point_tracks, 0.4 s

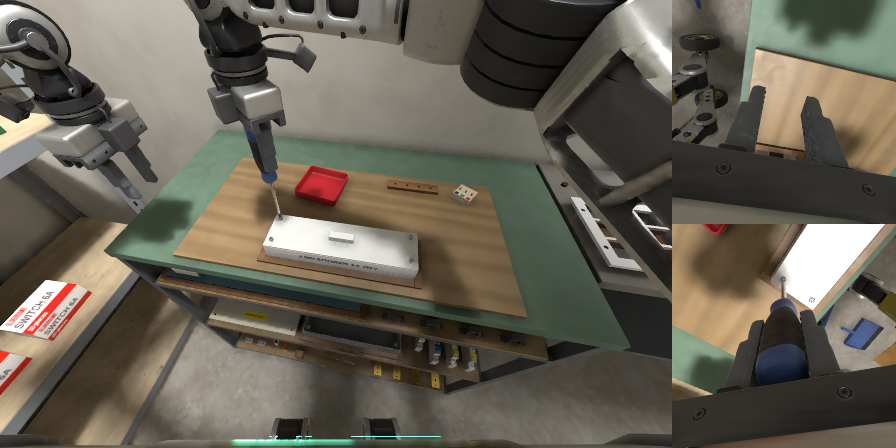R -117 -108 401, 0 64 77, 60 61 -51, 29. L -339 -70 423, 0 64 77, 19 -76 63, 33. Base. Head 0 50. Camera 450, 0 -64 -77
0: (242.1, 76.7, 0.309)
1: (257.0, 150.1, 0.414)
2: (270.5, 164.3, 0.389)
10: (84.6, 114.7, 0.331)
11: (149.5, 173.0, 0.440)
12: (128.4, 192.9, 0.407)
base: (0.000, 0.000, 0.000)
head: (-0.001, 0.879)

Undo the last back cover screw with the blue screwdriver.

0: (241.1, 76.2, 0.308)
1: (265.3, 153.3, 0.407)
2: (260.0, 160.3, 0.394)
10: (84.3, 115.0, 0.331)
11: (149.3, 173.2, 0.440)
12: (128.2, 193.2, 0.406)
head: (0.000, 0.878)
